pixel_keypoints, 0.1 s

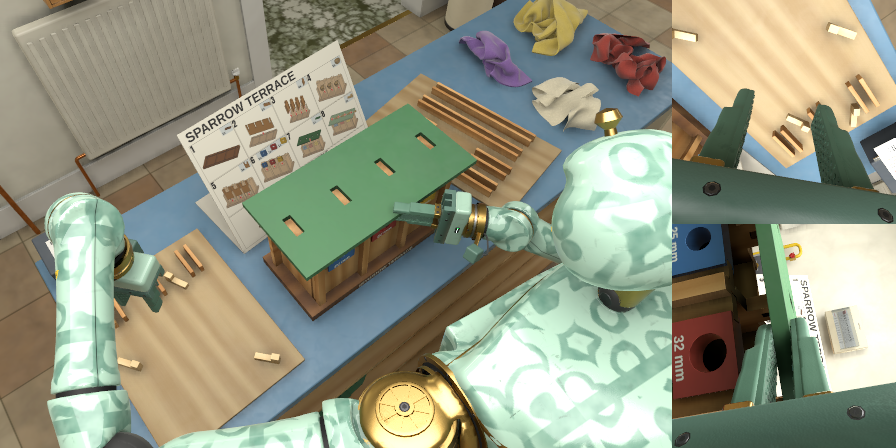R 117 -23 965, -99 -13 7, 1 -54 -84, 12. L -306 119 811, 0 55 83, -98 -17 12, 44. Base. Camera 1005, 0 -55 -83

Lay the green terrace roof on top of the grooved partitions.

R627495503562485497563477507 L276555500 B500500500
